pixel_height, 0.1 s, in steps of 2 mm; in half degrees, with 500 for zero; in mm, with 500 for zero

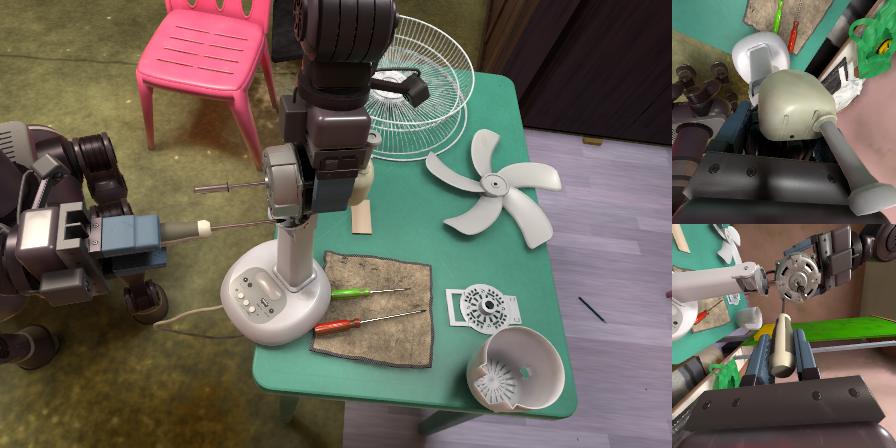R -151 415 213, 97 5 24, 3 -100 7, 25. L 22 393 296, -4 97 -24, 25 -22 -94, 74. Camera 1447, 9 86 51, 99 -10 0

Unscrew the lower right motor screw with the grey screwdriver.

R150242514557503513475 L318174528499500502491
